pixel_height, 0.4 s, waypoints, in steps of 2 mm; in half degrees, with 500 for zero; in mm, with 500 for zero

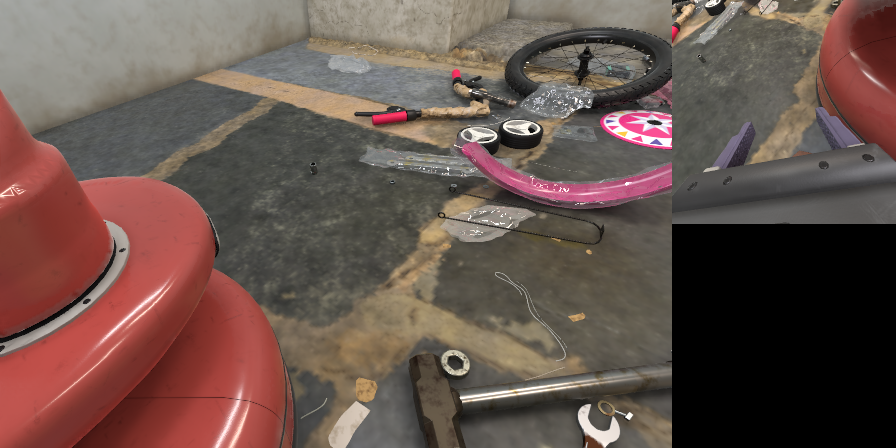R -452 382 482, 77 63 12, 16 -1 -99, 85. Camera 523, -5 63 77, 100 8 0

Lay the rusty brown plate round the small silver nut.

R091273031499517526497
